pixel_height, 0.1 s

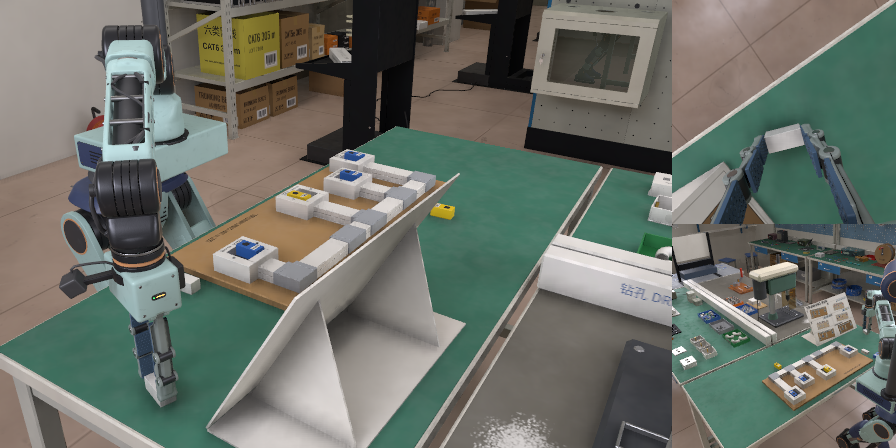R -240 572 674, 0 100 0, -63 0 77, 48. Base. Camera 613, 1 45 89, 100 -2 0

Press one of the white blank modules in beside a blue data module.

R155370044500500500489 B500500500
